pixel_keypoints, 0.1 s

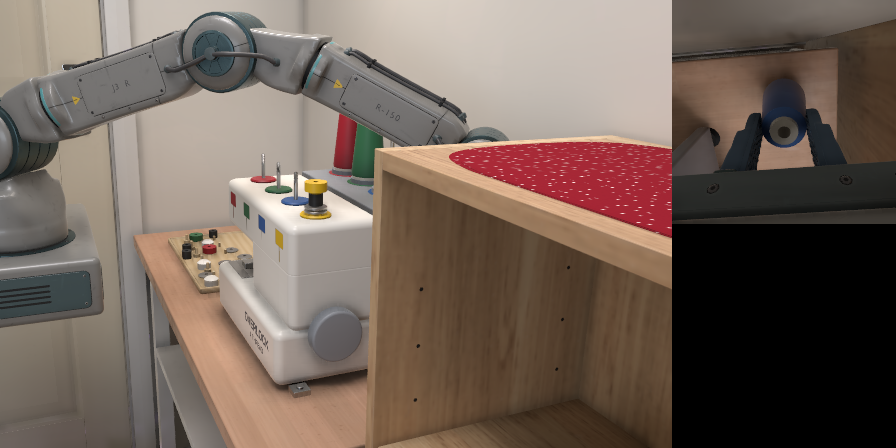R 198 133 908, 8 95 30, 40 25 -88, 38. Camera 1160, 2 -96 -27

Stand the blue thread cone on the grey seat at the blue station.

R646515499636633494658653504
